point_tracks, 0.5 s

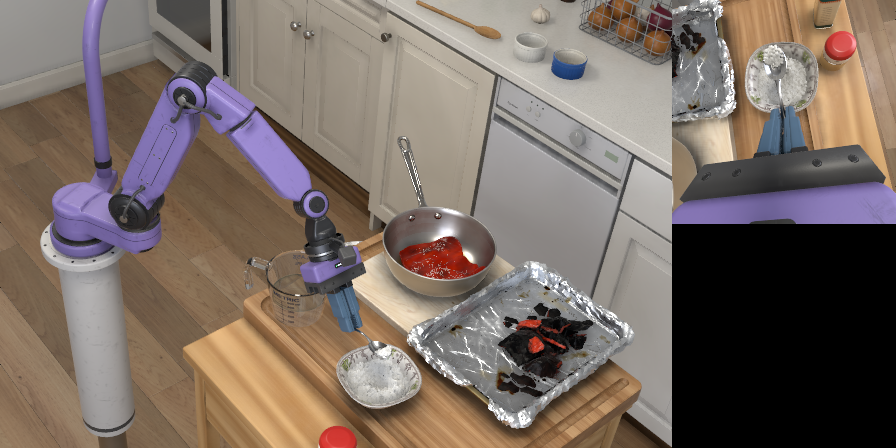R 24 168 1683, 30 93 20, -78 36 -51, 8. Camera 1324, 6 -78 -63
0: (327.7, 256.4, 1.659)
1: (355.5, 318.2, 1.690)
2: (343.0, 324.9, 1.676)

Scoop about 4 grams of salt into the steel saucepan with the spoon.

0: (333.6, 247.6, 1.669)
1: (358.6, 310.5, 1.698)
2: (349.5, 315.1, 1.688)
